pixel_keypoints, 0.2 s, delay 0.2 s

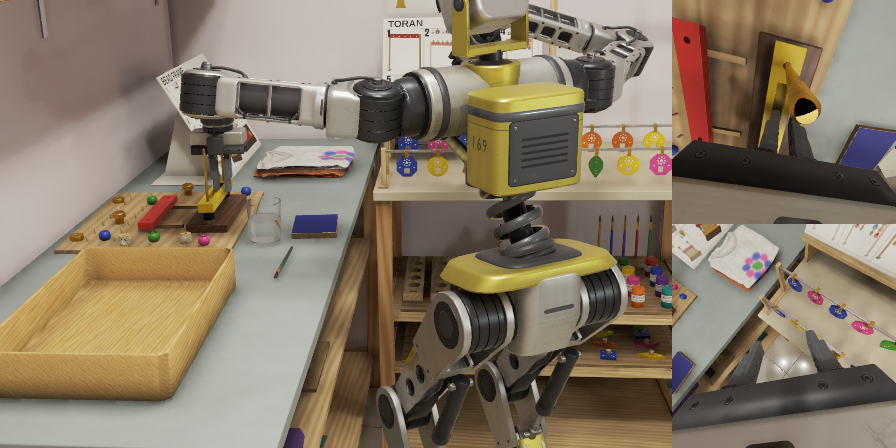R 270 -313 2090, -37 65 67, 73 -24 64, 60. L -240 -81 1959, 4 95 31, 99 -1 -10, 13. Base. Camera 591, -4 -95 -31

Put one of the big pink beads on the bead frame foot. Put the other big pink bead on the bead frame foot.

L381338495393422495378422495 B500500500
